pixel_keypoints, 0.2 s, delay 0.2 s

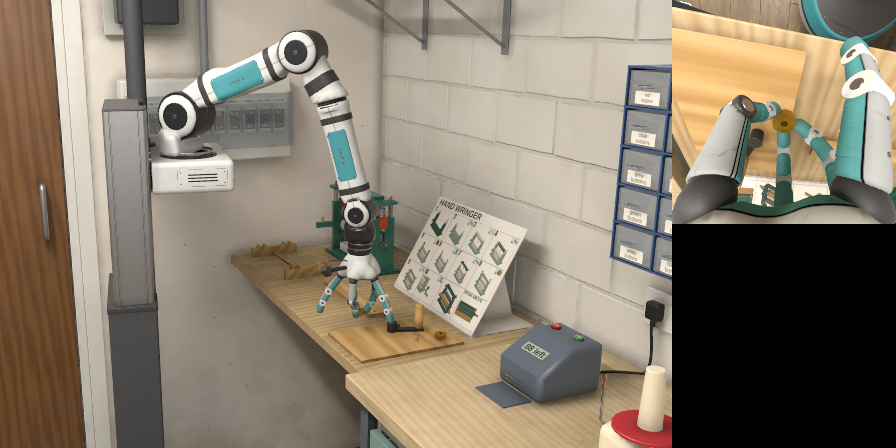R 57 215 1979, -1 97 24, 35 -23 91, 25, tips 0 -20 146, 92 -30 144, 12 17 146, -12 16 146, -90 -29 145. Base. Camera 1598, 1 -97 -25

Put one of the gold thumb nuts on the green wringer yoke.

R516518521515587524517583518t500511494i497501501m495492496r505492496l501501500 B500500500
